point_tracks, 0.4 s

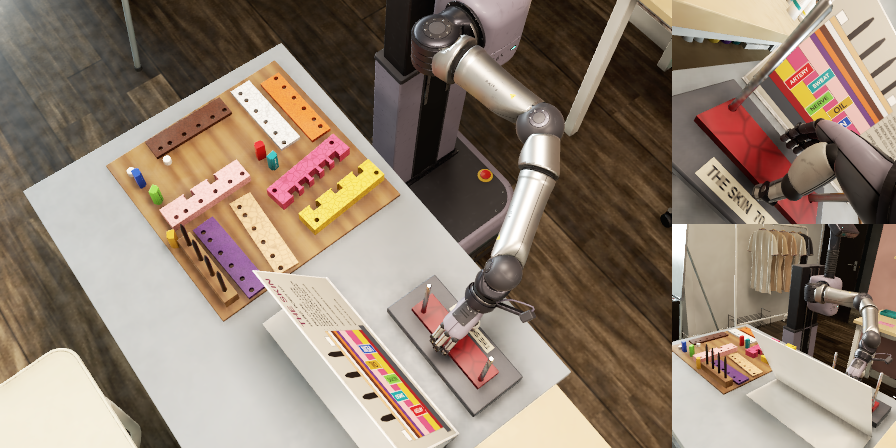R 245 231 1576, 2 45 89, -79 56 -26, 64, tips 13 1 105, 18 78 105, 3 77 105, -10 78 102. Base. Camera 1576, -2 -45 -90
0: (463.8, 317.5, 1.469)
1: (472.1, 325.5, 1.587)
2: (440.8, 350.3, 1.565)
3: (0.013, 0.001, 0.105)
4: (0.018, 0.078, 0.105)
5: (0.003, 0.077, 0.105)
6: (-0.010, 0.078, 0.102)
base: (0.000, 0.000, 0.000)

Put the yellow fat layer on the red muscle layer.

0: (470.2, 294.3, 1.372)
1: (478.4, 304.7, 1.490)
2: (445.2, 330.7, 1.468)
